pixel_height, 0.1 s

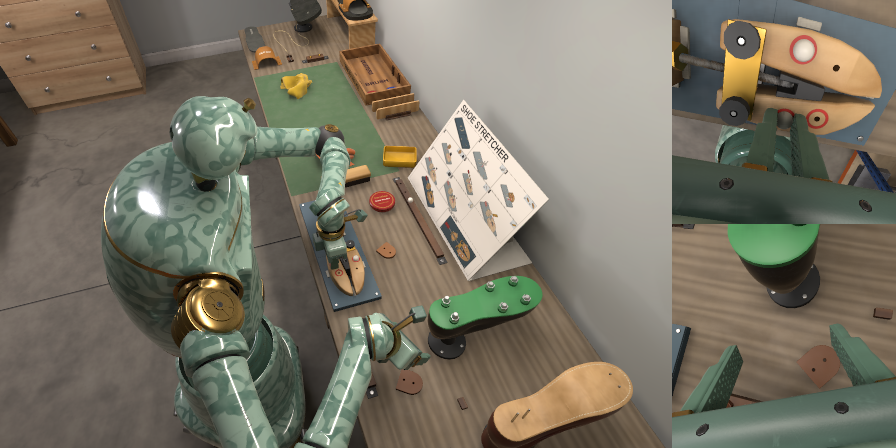R 116 895 441, 45 82 36, 63 0 -78, 84. L -49 954 703, -1 100 0, 27 0 -96, 15. Base. Camera 1015, -3 75 66, 100 4 0

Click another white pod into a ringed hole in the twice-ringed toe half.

R408341120 L333261058500500500486 B500500500
